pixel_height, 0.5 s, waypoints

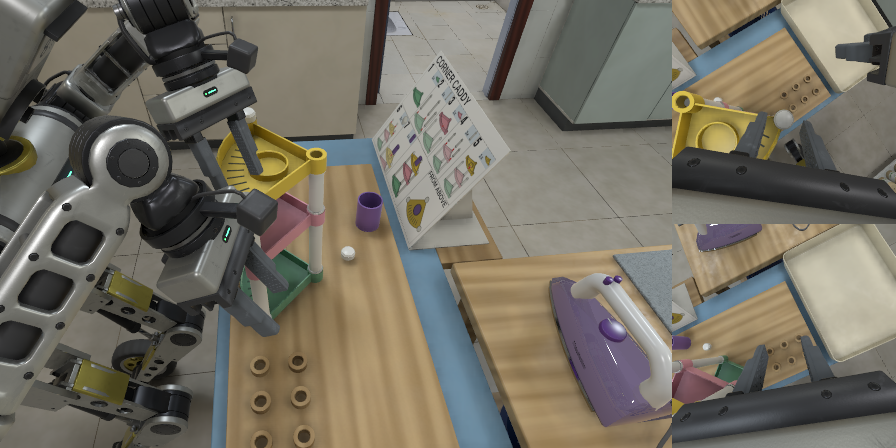R -54 389 255, 50 87 -5, -9 0 -100, 44. L -110 354 422, 34 90 -28, -63 0 -78, 44. Camera 726, 3 72 69, 100 -4 0

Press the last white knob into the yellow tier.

R270302337 L273127394499500499500
